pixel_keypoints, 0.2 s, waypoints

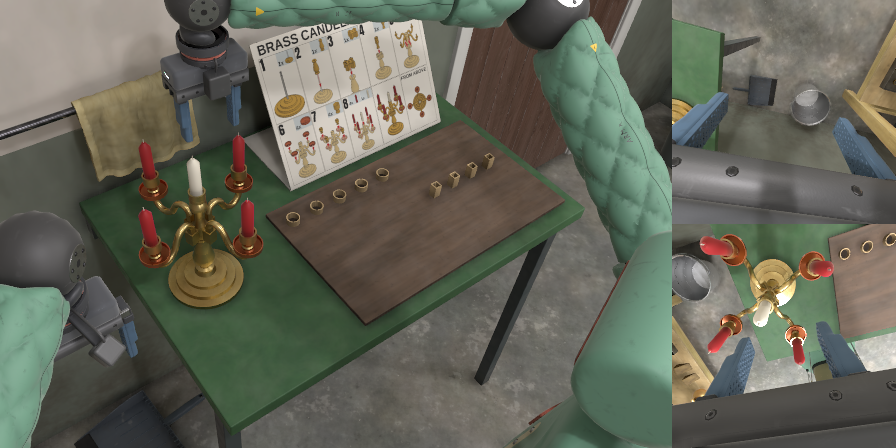R -187 -148 1016, -7 67 74, 82 -38 42, 65. L -297 172 799, -7 67 74, -79 42 -46, 110. Base. Camera 1019, 7 -67 -74

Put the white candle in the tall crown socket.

R405221513379340510435310514 L225626502193759501298674501
